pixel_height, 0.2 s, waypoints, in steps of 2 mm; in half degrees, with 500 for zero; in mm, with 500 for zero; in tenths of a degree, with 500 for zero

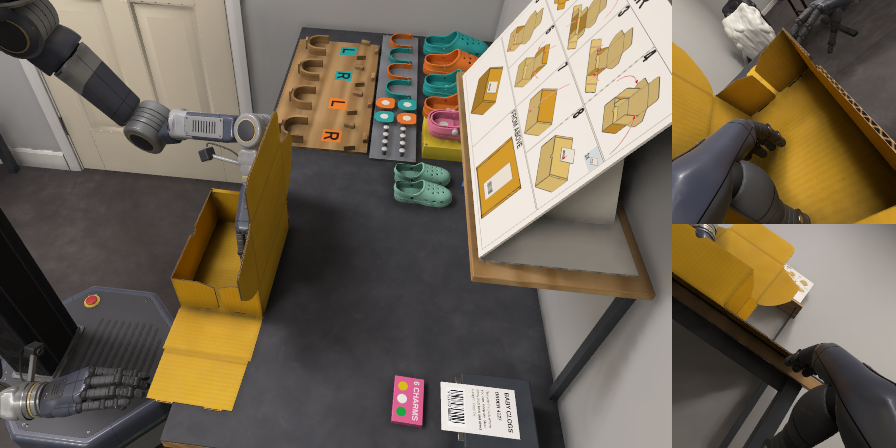R -351 899 409, 84 54 5, 54 -84 3, 96, tips 15 -12 123, 22 106 124, 4 107 126, -13 107 122, -28 105 102. L -152 821 697, 6 100 0, 9 0 100, 85, tips 14 1 125, 21 -98 125, 4 -102 125, -13 -98 121, -28 -98 106. Base. Camera 1618, 2 73 68, 100 -2 0

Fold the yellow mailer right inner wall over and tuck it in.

R149395359500500500500t500500500i500500500m500500500r500500500l500500500 L254248391503500502485t501493501i500505501m500500501r500500500l500501500 B500500500
